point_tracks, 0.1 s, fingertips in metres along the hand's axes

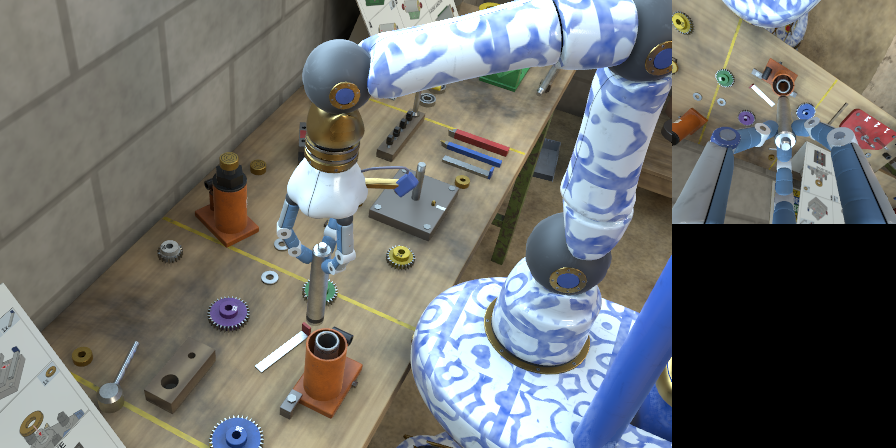R -18 37 935, -9 74 67, -46 57 -69, 17, tips 0 -16 146, 15 9 146, -14 8 146. Base. Camera 962, 7 -72 -69
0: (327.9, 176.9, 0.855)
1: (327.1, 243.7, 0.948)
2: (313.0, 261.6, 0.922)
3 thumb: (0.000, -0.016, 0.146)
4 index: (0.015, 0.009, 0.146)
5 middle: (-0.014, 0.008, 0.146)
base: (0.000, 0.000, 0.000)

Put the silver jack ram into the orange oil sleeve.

0: (340.2, 184.2, 0.864)
1: (336.6, 253.2, 0.952)
2: (328.4, 263.9, 0.937)
3 thumb: (0.000, 0.008, 0.132)
4 index: (-0.014, -0.010, 0.124)
5 middle: (0.014, -0.008, 0.125)
